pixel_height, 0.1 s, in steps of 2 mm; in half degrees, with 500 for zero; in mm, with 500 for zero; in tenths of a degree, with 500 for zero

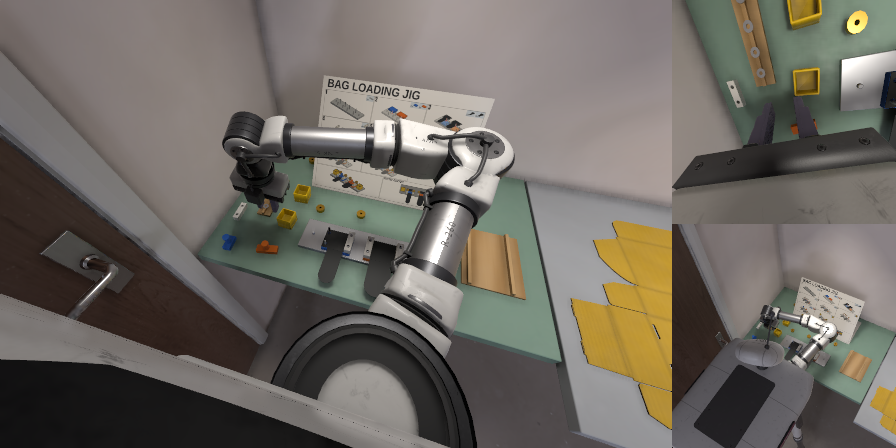R -169 467 403, -9 98 19, 96 13 -24, 28. Base. Camera 1376, 0 81 59, 100 0 0

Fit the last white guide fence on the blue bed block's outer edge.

R246198454506498504500 B500500500
